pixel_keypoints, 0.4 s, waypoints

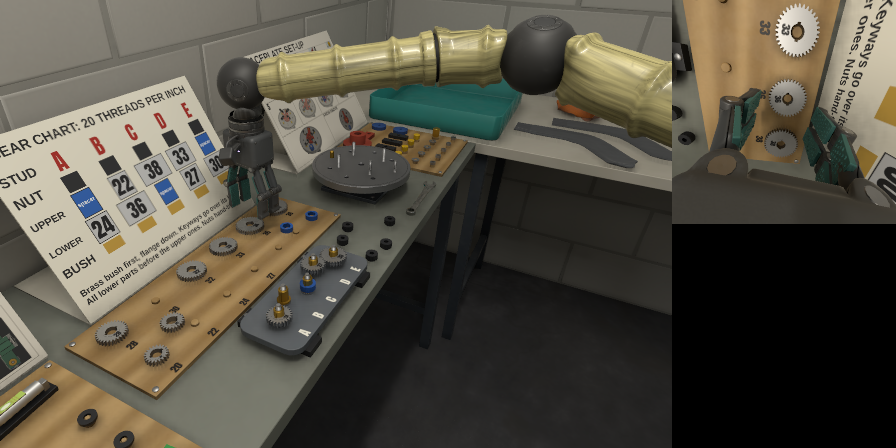R -163 -44 919, -1 85 53, -80 -32 51, 67. Camera 509, 1 -85 -53

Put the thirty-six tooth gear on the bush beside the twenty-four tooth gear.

R413404521434496522403476520
